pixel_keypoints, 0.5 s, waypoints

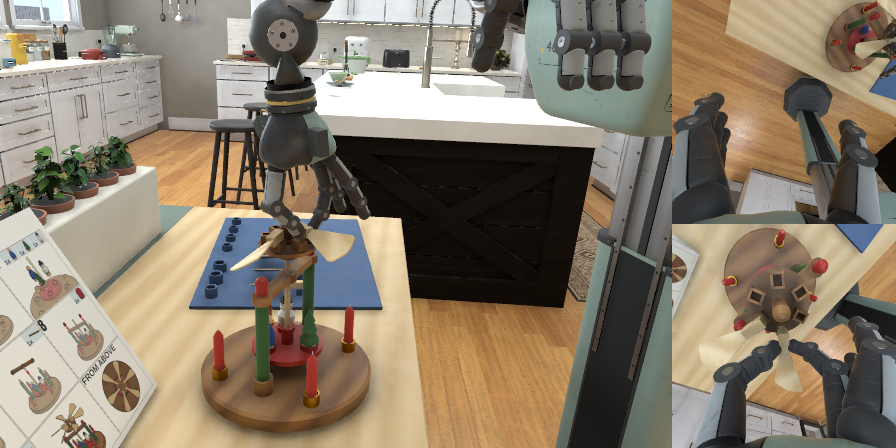R -40 0 693, 8 91 40, 77 -31 55, 5, tips 0 -12 144, 23 78 145, 0 11 146, -23 81 144. L 153 -128 417, -3 94 34, -27 -33 90, 126, tips 0 76 145, 23 -74 147, 0 -74 147, -23 -74 147. Base. Camera 493, 3 -94 -34

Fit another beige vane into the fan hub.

R457367502461506503474499500t500527484i500500500m500458470r500500500 L722080501647245500762262500 B500500500
